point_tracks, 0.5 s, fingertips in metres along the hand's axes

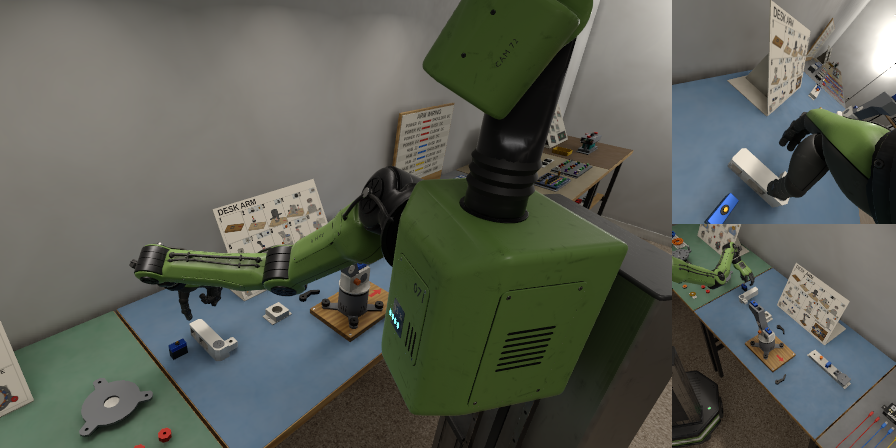R -347 214 1048, -3 88 47, 56 -37 74, 55, tips 15 12 125, 24 82 126, 6 82 125, -10 40 66. Base. Camera 826, 6 -88 -46
0: (193.5, 267.6, 0.992)
1: (187.5, 314.4, 1.020)
2: (211.2, 298.9, 1.076)
3 thumb: (0.015, 0.012, 0.125)
4 index: (0.024, 0.082, 0.126)
5 middle: (0.006, 0.082, 0.125)
6 ring: (-0.010, 0.040, 0.066)
base: (0.000, 0.000, 0.000)

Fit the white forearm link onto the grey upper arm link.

0: (202.2, 279.9, 0.994)
1: (194.7, 324.3, 1.029)
2: (220.4, 309.7, 1.079)
3 thumb: (0.015, 0.011, 0.125)
4 index: (0.023, 0.082, 0.126)
